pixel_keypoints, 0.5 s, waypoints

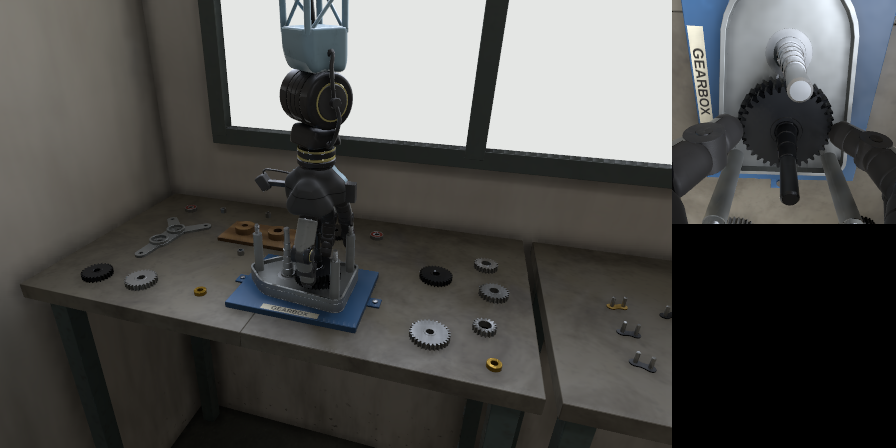R -32 64 782, -1 89 45, 29 -42 86, 67, tips 0 -44 175, 30 94 176, 0 46 177, -30 95 176. Camera 463, 1 -90 -43

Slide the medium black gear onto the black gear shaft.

R480455498471573492489532504t500494500i500527484m500501501r500526484
